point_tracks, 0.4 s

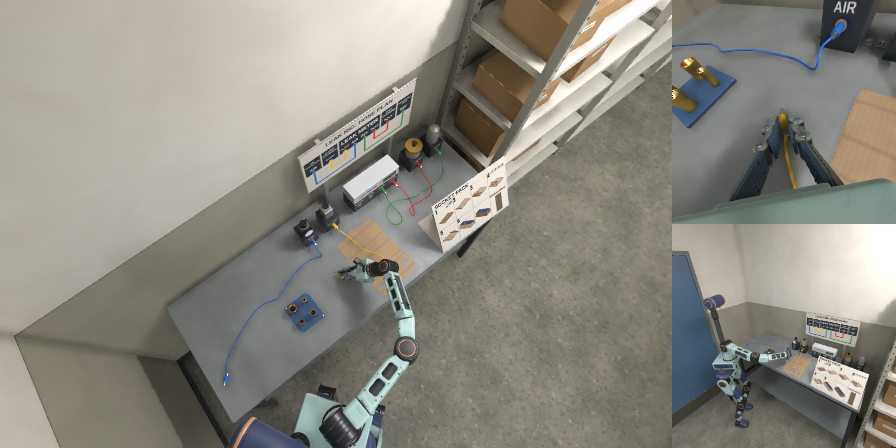R 27 236 1887, -69 19 70, 12 -92 37, 15. Base. Camera 2737, -6 -38 -92
0: (359.5, 270.5, 1.804)
1: (340.3, 276.9, 1.881)
2: (341.2, 269.7, 1.893)
base: (0.000, 0.000, 0.000)

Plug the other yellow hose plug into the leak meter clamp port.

0: (359.4, 269.3, 1.787)
1: (340.2, 274.1, 1.867)
2: (340.7, 270.0, 1.874)
base: (0.000, 0.000, 0.001)
